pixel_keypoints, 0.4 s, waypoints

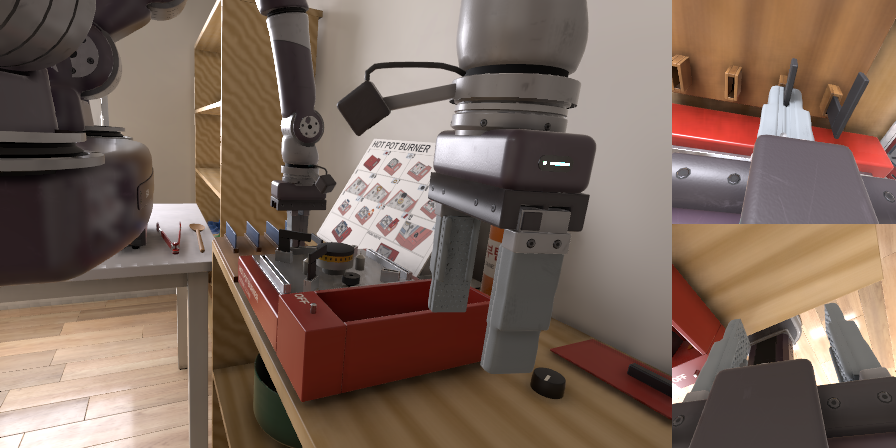R 93 64 262, -7 97 21, 16 22 -96, 69. L -77 41 753, -7 97 21, 90 -3 43, 3. Base. Camera 262, 7 -97 -22

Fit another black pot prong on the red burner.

R666369501 L463427497464520495456521498 B500500500
